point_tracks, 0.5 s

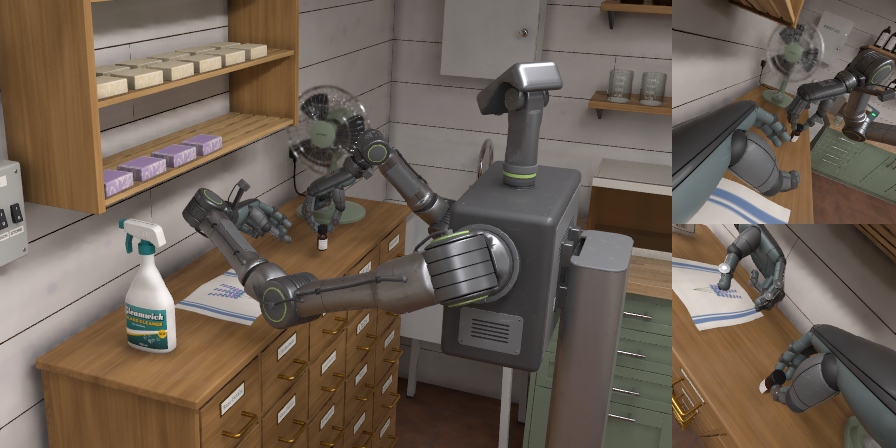R -34 5 2178, -8 93 35, -100 -8 -1, 18, tips 19 37 148, 28 75 150, 7 70 147, -12 51 66, -26 50 60. L -126 19 2034, 79 51 34, 12 41 -90, 50, tips 17 -22 148, 28 -89 149, 7 -90 149, -12 -49 77, -26 -46 71. Camera 814, 2 -94 -33
0: (325.3, 181.0, 2.136)
1: (329.1, 225.4, 2.178)
2: (314.5, 224.2, 2.178)
3: (0.019, 0.037, 0.148)
4: (0.028, 0.075, 0.150)
5: (0.007, 0.070, 0.147)
6: (-0.012, 0.051, 0.066)
7: (-0.026, 0.050, 0.060)
10: (242.5, 205.2, 1.994)
11: (284.2, 236.8, 2.003)
12: (282.4, 224.8, 2.066)
13: (0.017, -0.022, 0.148)
14: (0.028, -0.089, 0.149)
15: (0.007, -0.090, 0.149)
16: (-0.012, -0.049, 0.077)
17: (-0.026, -0.046, 0.071)

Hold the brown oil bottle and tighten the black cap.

0: (327.4, 187.3, 2.165)
1: (331.1, 231.0, 2.204)
2: (322.3, 230.6, 2.206)
3: (0.021, 0.045, 0.146)
4: (0.027, 0.067, 0.147)
6: (-0.013, 0.052, 0.067)
7: (-0.025, 0.049, 0.061)
10: (242.2, 205.6, 1.994)
11: (284.0, 237.1, 2.002)
12: (282.3, 225.0, 2.066)
14: (0.028, -0.090, 0.149)
16: (-0.012, -0.048, 0.078)
17: (-0.025, -0.046, 0.071)
